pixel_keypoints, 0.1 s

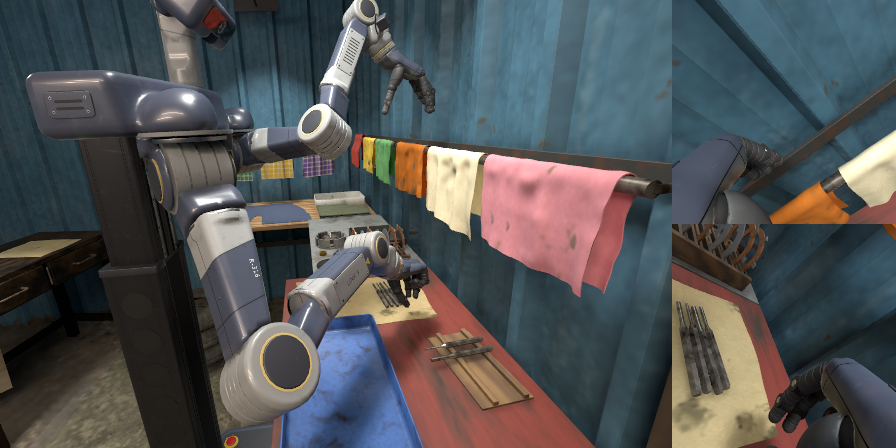R 175 176 772, 32 88 36, 55 -48 68, 18, tips 15 30 124, 24 63 126, 6 63 125, -10 41 65, -22 39 59. L 181 -289 805, 5 96 29, -99 8 -9, 96, tips 15 12 123, 21 -106 124, 4 -106 125, -13 -107 122, -28 -104 102. Base. Camera 1290, -5 -96 -29

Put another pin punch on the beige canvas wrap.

R565552467574620478578607475t499501500i500500500m500500500r500500499l500500500 L572248500548329500593326500 B500500500
